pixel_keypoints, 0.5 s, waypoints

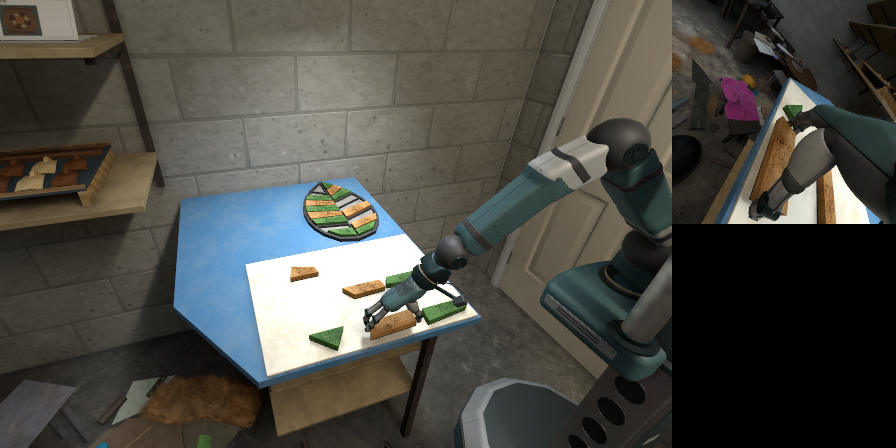R 141 246 835, -4 80 60, -98 8 -17, 96, tips 15 -19 119, 21 113 121, 4 108 124. Base. Camera 711, 2 -84 -54

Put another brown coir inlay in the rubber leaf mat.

R610636399617676420575698396t500505501i500490504m500499500 B500500500
